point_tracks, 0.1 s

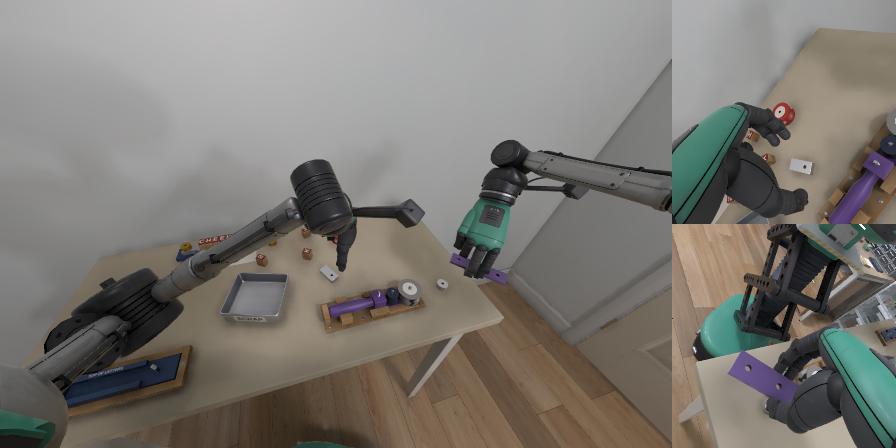R 297 88 479, 3 76 65, -55 55 -62, 25, tips 15 27 124, 23 67 125, 7 67 125, -10 42 56, -22 41 51. L 17 53 448, 1 76 65, -15 64 -75, 60, tips 15 -10 124, 24 -84 125, 6 -85 125, -10 -40 66, -21 -39 59. Base. Camera 489, -2 -76 -65
0: (498.9, 220.8, 0.401)
1: (475.8, 257.1, 0.493)
2: (472.2, 271.2, 0.464)
3: (0.015, 0.027, 0.124)
4: (0.023, 0.067, 0.125)
5: (0.007, 0.067, 0.125)
6: (-0.010, 0.042, 0.056)
7: (-0.022, 0.041, 0.051)
10: (344.3, 199.9, 0.370)
11: (340.8, 265.2, 0.418)
12: (345.8, 235.8, 0.478)
13: (0.015, -0.010, 0.124)
14: (0.024, -0.084, 0.125)
15: (0.006, -0.085, 0.125)
16: (-0.010, -0.040, 0.066)
17: (-0.021, -0.039, 0.059)
base: (0.000, 0.000, 0.000)

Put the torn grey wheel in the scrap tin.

0: (505.7, 220.4, 0.402)
1: (481.4, 258.8, 0.489)
2: (478.2, 267.9, 0.471)
3: (0.016, 0.041, 0.121)
4: (0.023, 0.060, 0.123)
5: (0.006, 0.061, 0.123)
6: (-0.011, 0.043, 0.056)
7: (-0.021, 0.041, 0.051)
10: (380.6, 209.5, 0.377)
11: (373.0, 273.0, 0.425)
12: (374.3, 242.3, 0.486)
13: (0.015, -0.008, 0.124)
14: (0.024, -0.086, 0.125)
16: (-0.010, -0.040, 0.065)
17: (-0.021, -0.039, 0.060)
